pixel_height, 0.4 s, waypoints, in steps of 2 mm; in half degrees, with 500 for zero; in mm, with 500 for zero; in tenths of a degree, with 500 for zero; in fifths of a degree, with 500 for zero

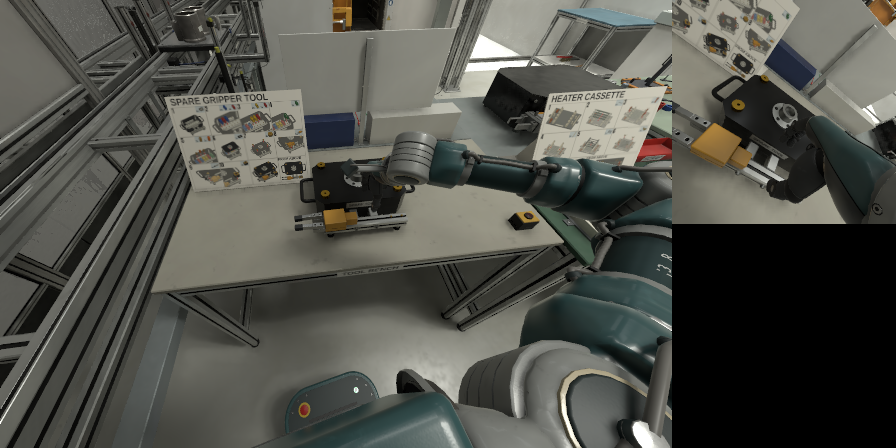R 91 423 419, -3 100 1, -13 -1 99, 59, tips 15 10 124, 24 83 125, 6 84 125, -10 40 66, -21 39 59. Base. Head -17 52. Camera 1420, 0 79 61, 100 0 0

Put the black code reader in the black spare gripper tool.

R426194498500500500500t500500500i500500500m500500500l500500500 B500500500
